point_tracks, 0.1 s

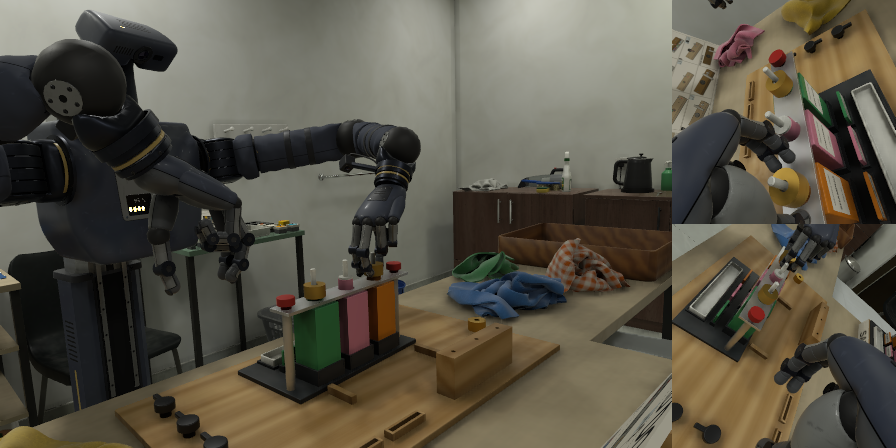R -147 56 535, 5 99 14, 73 -13 67, 50, tips 15 14 124, 23 79 126, 6 79 125, -10 41 66, -21 39 59. L 62 69 830, 5 99 15, 48 -15 86, 42, tips 15 -18 124, 24 -75 125, 6 -75 125, -10 -41 63, -22 -38 57. Base. Camera 1153, -5 -99 -14
0: (190.5, 163.5, 0.518)
1: (169.5, 280.6, 0.511)
2: (228.2, 267.7, 0.558)
3: (0.015, 0.014, 0.124)
4: (0.023, 0.079, 0.126)
5: (0.006, 0.079, 0.125)
6: (-0.010, 0.041, 0.066)
7: (-0.021, 0.039, 0.059)
10: (368.7, 193.1, 0.812)
11: (378.7, 259.5, 0.857)
12: (363.2, 267.8, 0.804)
13: (0.015, -0.018, 0.124)
14: (0.024, -0.075, 0.125)
15: (0.006, -0.075, 0.125)
16: (-0.010, -0.041, 0.063)
17: (-0.022, -0.038, 0.057)
base: (0.000, 0.000, 0.000)

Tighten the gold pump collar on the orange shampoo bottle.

0: (190.8, 163.5, 0.518)
1: (169.7, 280.6, 0.511)
2: (228.7, 267.7, 0.558)
6: (-0.010, 0.041, 0.065)
10: (368.7, 192.5, 0.812)
11: (372.4, 259.1, 0.859)
12: (369.9, 267.5, 0.798)
14: (0.025, -0.076, 0.125)
16: (-0.010, -0.041, 0.064)
17: (-0.021, -0.039, 0.060)
